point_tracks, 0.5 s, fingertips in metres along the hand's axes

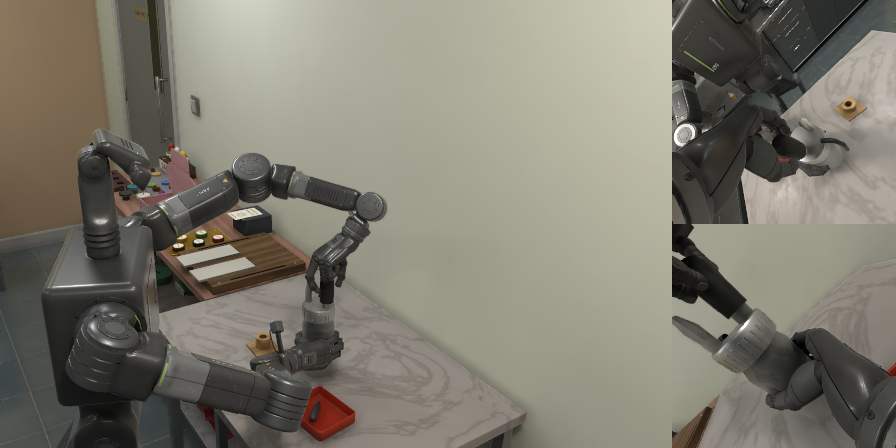R -46 286 1688, 4 -22 98, 100 4 -3, 73, tips 15 3 124, 21 91 125, 4 92 125, -12 93 122, -28 92 108. L -21 148 1613, -2 92 39, 91 -14 38, 43, tips 15 -18 124, 24 -76 126, 6 -76 125, -10 -41 61, -22 -40 55. Base. Camera 1021, 2 -92 -39
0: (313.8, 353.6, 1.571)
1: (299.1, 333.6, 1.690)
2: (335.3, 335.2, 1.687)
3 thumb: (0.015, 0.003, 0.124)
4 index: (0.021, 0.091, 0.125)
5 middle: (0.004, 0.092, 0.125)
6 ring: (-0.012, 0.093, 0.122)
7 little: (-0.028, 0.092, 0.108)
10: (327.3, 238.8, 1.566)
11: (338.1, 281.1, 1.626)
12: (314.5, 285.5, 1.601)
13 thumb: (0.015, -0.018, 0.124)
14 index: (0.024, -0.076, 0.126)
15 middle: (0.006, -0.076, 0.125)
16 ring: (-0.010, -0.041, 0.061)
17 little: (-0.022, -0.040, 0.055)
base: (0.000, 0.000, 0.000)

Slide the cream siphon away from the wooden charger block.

0: (313.8, 353.8, 1.572)
1: (302.1, 333.7, 1.690)
2: (332.4, 335.2, 1.687)
3 thumb: (0.014, 0.035, 0.120)
4 index: (0.021, 0.078, 0.126)
5 middle: (0.004, 0.082, 0.125)
6 ring: (-0.012, 0.089, 0.122)
7 little: (-0.027, 0.090, 0.109)
10: (327.1, 238.7, 1.567)
11: (327.5, 277.3, 1.643)
12: (325.1, 289.4, 1.585)
15 middle: (0.006, -0.077, 0.125)
16 ring: (-0.010, -0.041, 0.065)
17 little: (-0.022, -0.040, 0.058)
